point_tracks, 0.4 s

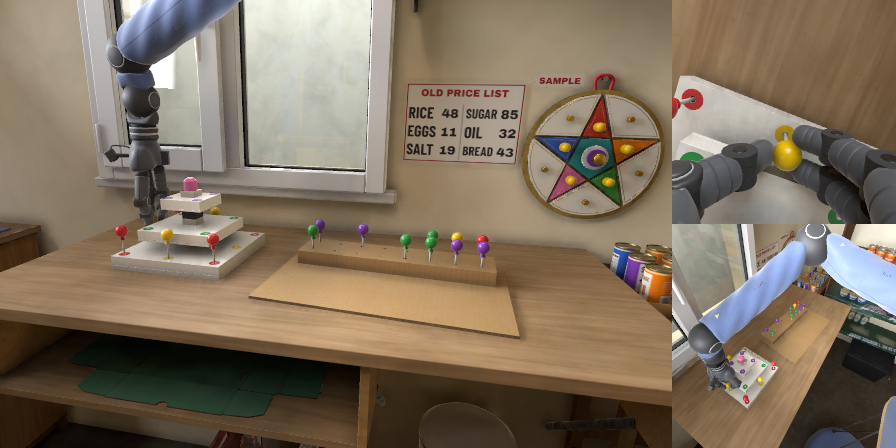R -436 -20 1006, -3 96 27, -11 -27 96, 13, tips 0 -19 176, 15 16 178, -15 17 177. Base. Camera 1196, 2 -96 -26
0: (146.0, 163.9, 0.973)
1: (148.3, 216.5, 0.990)
2: (152.6, 212.9, 1.022)
3: (0.000, -0.019, 0.176)
4: (0.015, 0.016, 0.178)
5: (-0.015, 0.017, 0.177)
base: (0.000, 0.000, 0.000)

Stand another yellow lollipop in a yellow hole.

0: (146.0, 164.0, 0.974)
1: (148.0, 216.8, 0.988)
2: (152.9, 212.8, 1.024)
3: (0.000, -0.022, 0.176)
4: (0.015, 0.019, 0.178)
5: (-0.015, 0.021, 0.178)
